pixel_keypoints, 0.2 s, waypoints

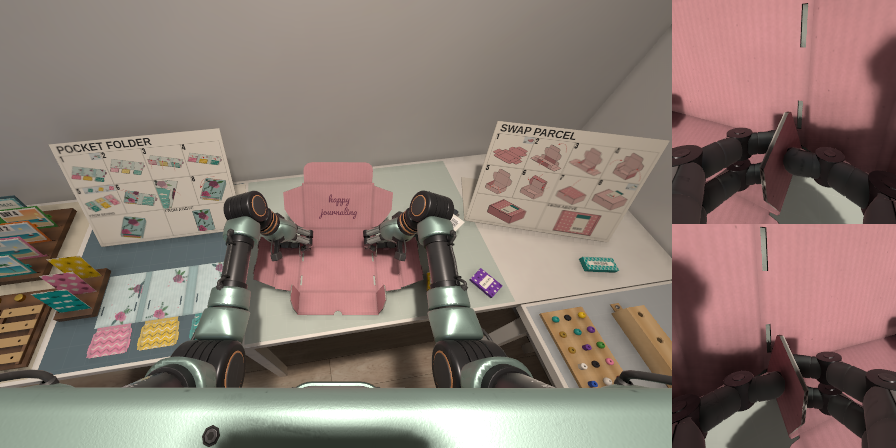R 109 64 806, -42 41 81, -91 -20 -37, 0, tips 0 -8 127, 12 8 132, -12 9 130. L -98 64 806, 42 41 81, -91 19 37, 0, tips 0 8 127, 12 -8 132, -12 -9 130. Base. Head 0 56. Camera 1545, 0 -56 -83

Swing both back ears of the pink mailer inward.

R562500503543531501532527494t500489502i500512499m500510500 L440500502459531500470527494t500511502i500488500m500490500 B500500500 E499500
